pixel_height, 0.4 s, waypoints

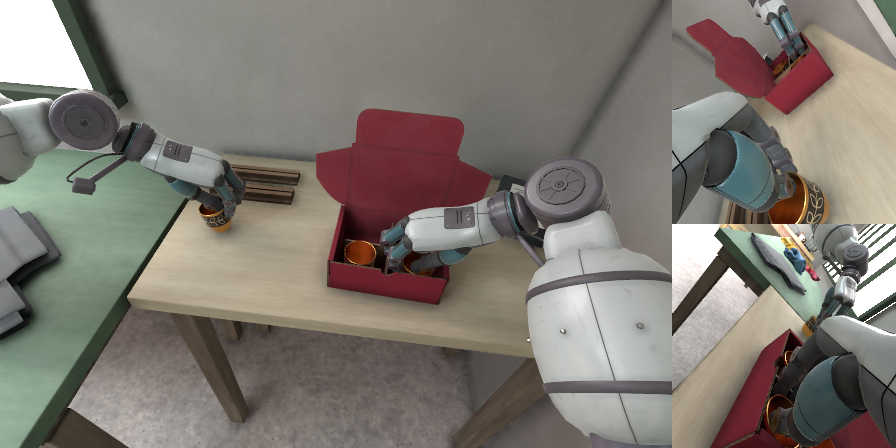R 140 461 378, -19 94 27, -97 -22 9, 14, tips 21 41 154, 30 75 154, 6 76 154. L -203 456 506, 21 95 24, -98 20 5, 0, tips 22 -52 153, 31 -67 154, 7 -66 154. Base. Camera 522, 2 70 71, 100 -3 0

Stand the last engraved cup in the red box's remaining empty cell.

R409258071t500499500i500501500m500501500 L271193123507504493500t504473487i498517492m500510495 B500500500
